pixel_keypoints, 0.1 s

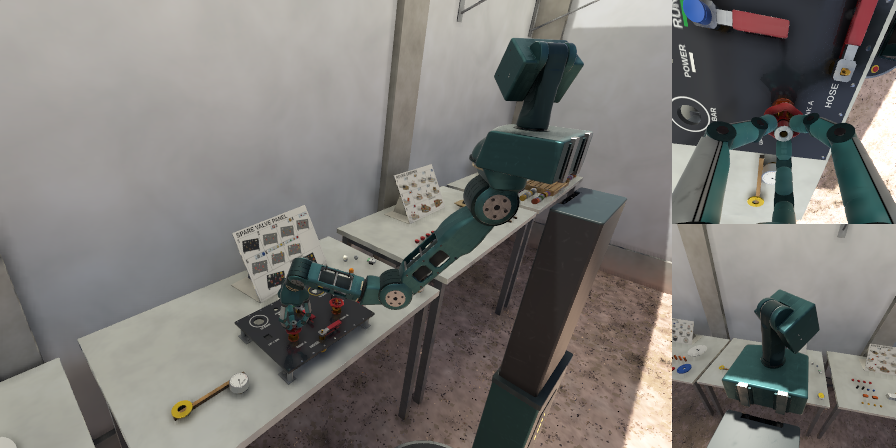R -136 316 1148, -4 91 41, 41 39 -83, 19, tips 0 -18 152, 14 8 153, -17 10 153. Base. Camera 899, 4 -91 -42

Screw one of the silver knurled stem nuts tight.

R457598499457641494456647505t500509497i490494495m512493495 B500500500
